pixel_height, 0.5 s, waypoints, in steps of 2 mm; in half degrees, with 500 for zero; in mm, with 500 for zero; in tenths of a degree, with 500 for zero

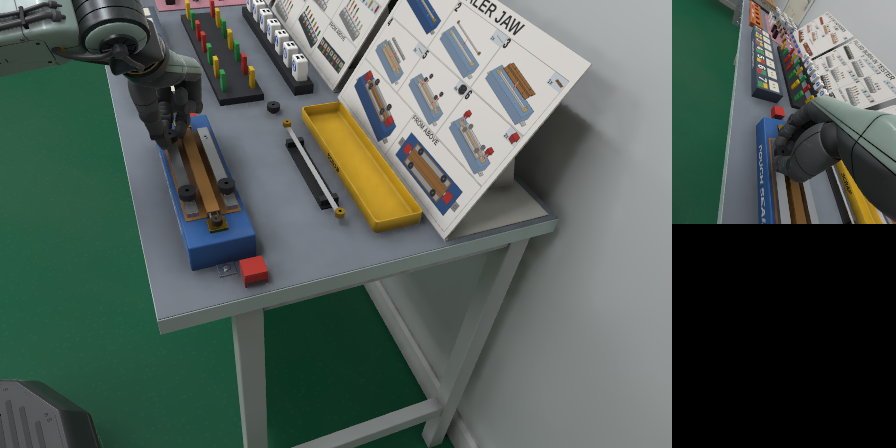R -222 485 710, 1 100 0, 16 0 99, 14, tips 20 40 148, 31 73 149, 8 74 150, -13 52 68. Base. Camera 1361, 5 68 73, 100 -7 0

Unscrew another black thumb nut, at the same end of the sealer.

R169132438500403501486t500518494i499492497m500492497r500499500 B500500500
